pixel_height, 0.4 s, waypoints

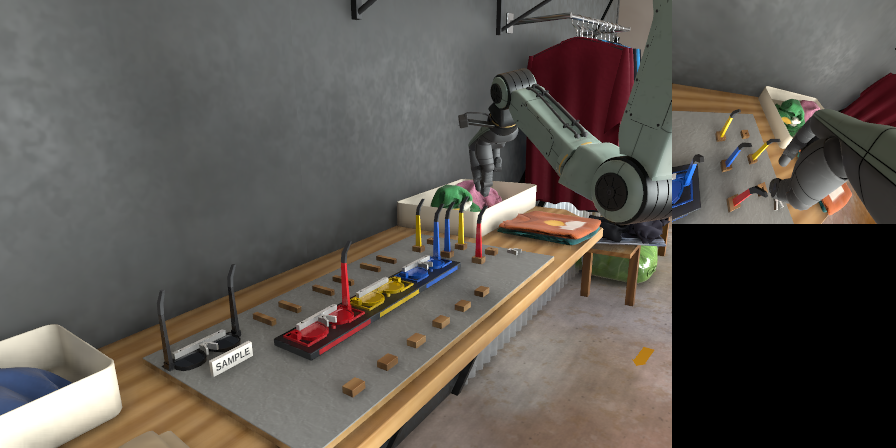R 335 238 1162, 1 100 6, -2 -6 100, 11, tips 19 35 148, 21 77 150, 8 53 89, -13 48 79. Base. Camera 436, -1 26 97, 100 5 0

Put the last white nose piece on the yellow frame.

R503182199499566501490t501509498i502491497m499500498r500500499 B500500500
